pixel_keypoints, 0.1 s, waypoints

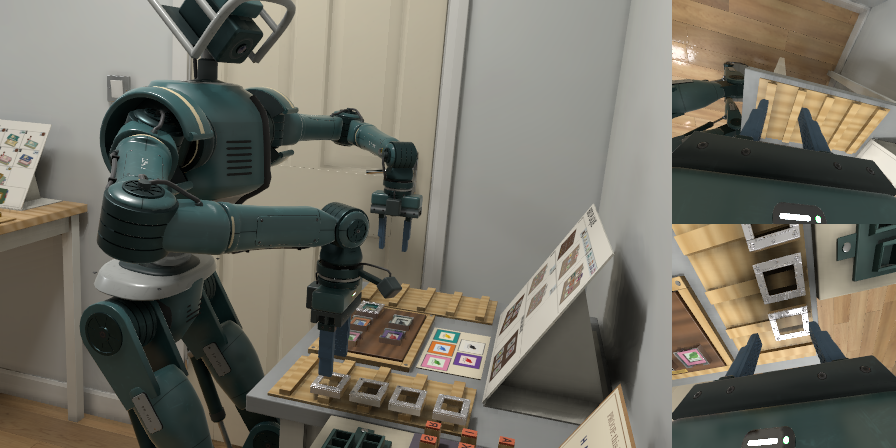R -4 205 1005, -6 97 23, -30 20 -93, 66. L 133 48 1523, -6 97 23, 95 12 -27, 43. Base. Camera 1282, 6 -97 -22

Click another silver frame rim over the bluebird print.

R500589492504686492487718491 L560454501569532500543527500 B501500500
